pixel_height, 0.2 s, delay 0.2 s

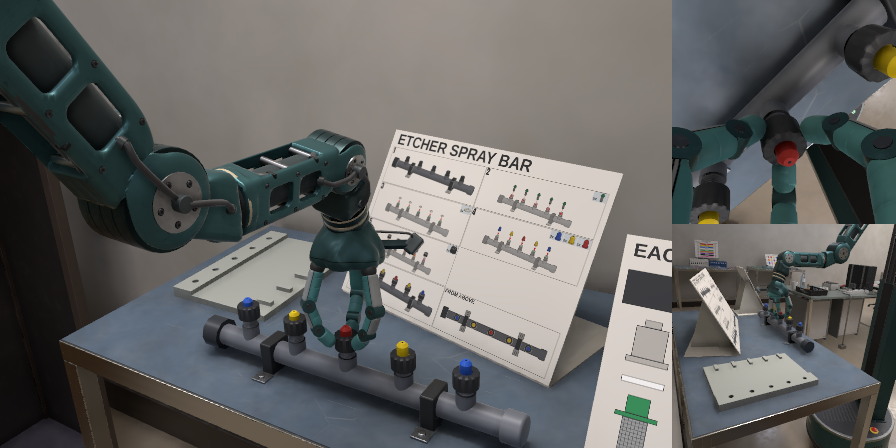R -15 465 777, -7 97 -23, -29 -25 -92, 28, tips 0 -23 153, 19 11 153, -19 11 153. Base. Camera 556, -2 37 93, 100 6 0

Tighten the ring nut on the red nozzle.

R344333091500401500511t500493499i506503499m494503500 B500500500
